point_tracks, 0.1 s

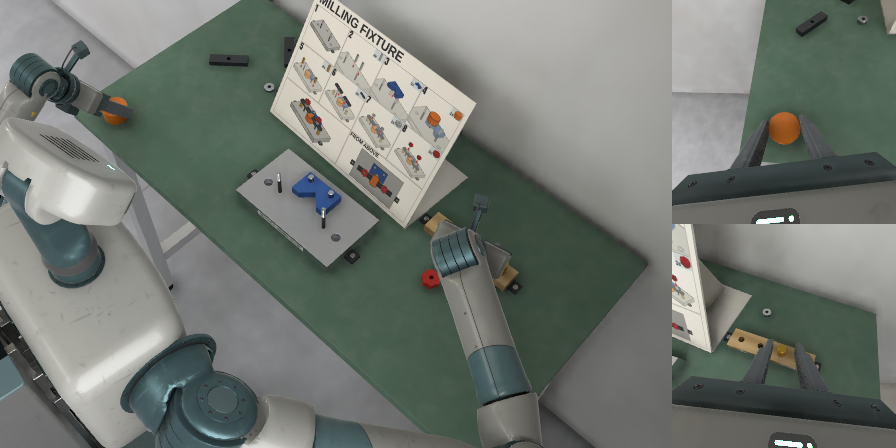R 277 36 1403, 34 -5 94, 84 46 -28, 40. L -484 -259 1639, 29 5 95, 84 47 -28, 55. Camera 2124, 2 -54 -84
0: (471.9, 247.1, 1.290)
1: (468.4, 234.9, 1.412)
2: (497.0, 249.6, 1.395)
10: (80.5, 92.8, 1.525)
11: (127.3, 112.1, 1.629)
12: (101.6, 97.6, 1.650)

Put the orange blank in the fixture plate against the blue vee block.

0: (471.9, 247.0, 1.290)
1: (468.4, 234.8, 1.411)
2: (497.0, 249.5, 1.395)
10: (75.7, 80.8, 1.497)
11: (121.9, 100.2, 1.602)
12: (99.2, 87.6, 1.621)
